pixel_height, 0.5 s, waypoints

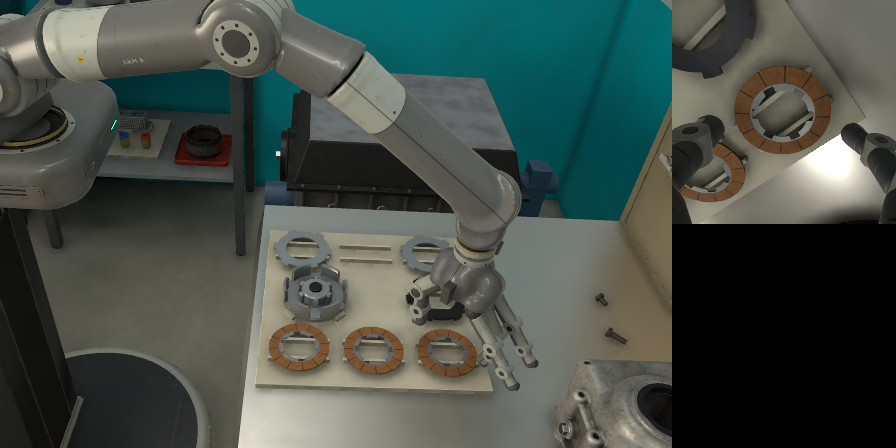R 250 804 725, 1 100 -1, 75 -1 -66, 103, tips 0 -65 176, 30 125 157, 0 62 178, -30 125 157. Base. Camera 873, 4 63 78, 100 -7 0

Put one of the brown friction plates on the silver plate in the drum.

R448347033500501500499t500500500i500500500m500500500r500500500 B500500500
